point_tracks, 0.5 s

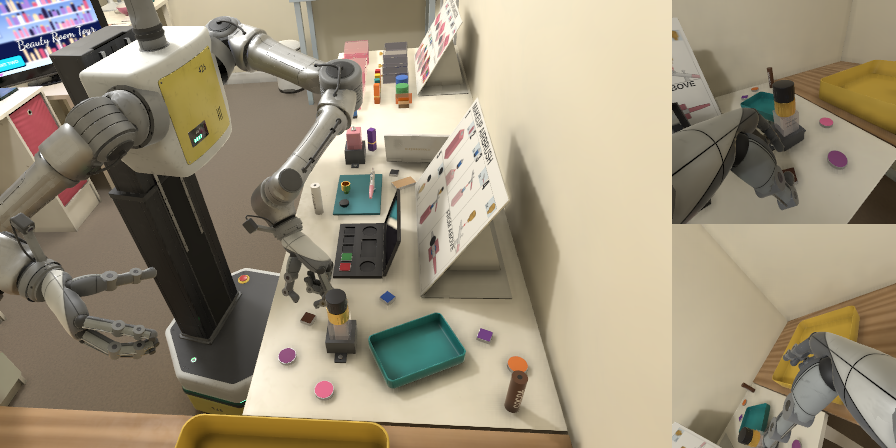R -281 117 681, 94 -3 35, 26 72 -64, 104, tips 9 -10 133, 25 112 135, 7 113 135, -11 113 131. L -62 166 952, -10 97 22, -91 -17 37, 20, tips 16 -25 122, 17 -76 123, 7 -47 80, -11 -44 71. Base. Camera 778, -10 -76 -64
0: (54.0, 308.7, 0.640)
1: (146.8, 268.8, 0.721)
2: (146.2, 338.1, 0.642)
3: (0.009, -0.010, 0.133)
4: (0.025, 0.112, 0.135)
5: (0.007, 0.113, 0.135)
6: (-0.011, 0.113, 0.131)
10: (310.0, 247.4, 0.926)
11: (296.8, 300.4, 0.959)
12: (313.7, 304.9, 0.945)
13: (0.016, -0.025, 0.122)
14: (0.017, -0.076, 0.123)
15: (0.007, -0.047, 0.080)
16: (-0.011, -0.044, 0.071)
base: (0.000, 0.000, 0.000)

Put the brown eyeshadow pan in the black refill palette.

0: (54.5, 308.2, 0.640)
1: (147.2, 268.3, 0.721)
2: (146.7, 337.5, 0.642)
10: (310.5, 257.1, 0.936)
11: (296.8, 309.1, 0.969)
12: (313.4, 314.0, 0.953)
13: (0.016, -0.026, 0.122)
15: (0.007, -0.047, 0.079)
16: (-0.011, -0.044, 0.070)
base: (0.000, 0.000, -0.001)
